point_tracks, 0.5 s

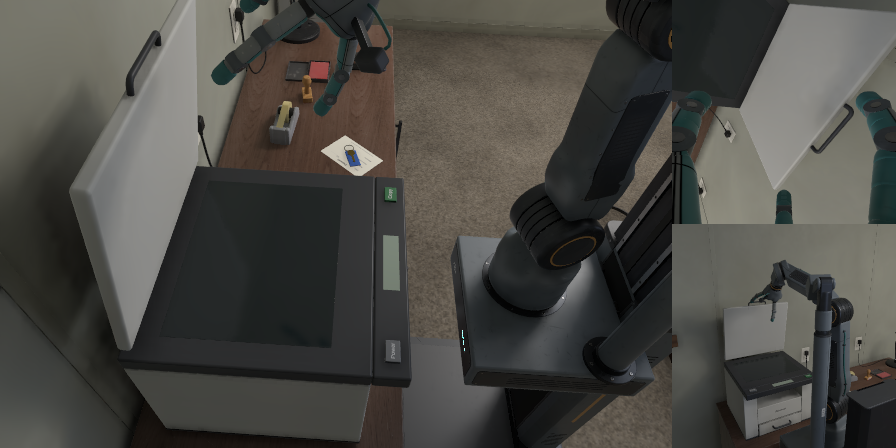R -74 -180 545, -70 43 57, -71 -49 -50, 142, tips 0 -82 147, 71 41 147, -71 41 147. Camera 960, 2 -64 -76
0: (345.4, -18.3, 0.476)
1: (321.5, 103.8, 0.586)
2: (205.5, 6.7, 0.504)
3: (0.000, -0.082, 0.147)
4: (0.071, 0.041, 0.147)
5: (-0.071, 0.041, 0.147)

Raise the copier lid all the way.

0: (348.2, -17.8, 0.476)
1: (325.6, 104.5, 0.586)
2: (209.0, 9.3, 0.505)
3: (0.000, -0.083, 0.147)
